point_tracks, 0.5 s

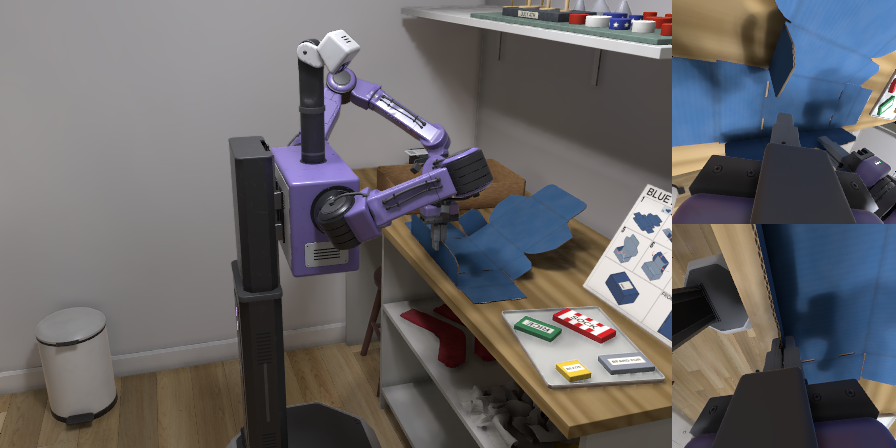R 283 56 1814, 4 93 37, 98 -11 18, 6. L 340 -50 1964, 20 98 -6, 19 -10 -98, 0. Base. Camera 778, -1 -93 -37
0: (438.3, 202.6, 1.769)
1: (432.9, 244.0, 1.812)
2: (442.0, 242.8, 1.817)
10: (440.3, 167.3, 1.971)
11: (449.9, 206.0, 1.954)
12: (447.5, 206.8, 1.974)
base: (0.000, 0.000, 0.000)

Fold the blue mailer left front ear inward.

0: (438.7, 203.3, 1.771)
1: (434.4, 244.6, 1.813)
2: (441.4, 243.7, 1.817)
10: (404.2, 164.6, 1.967)
11: (407.9, 204.6, 1.969)
12: (405.8, 204.3, 1.989)
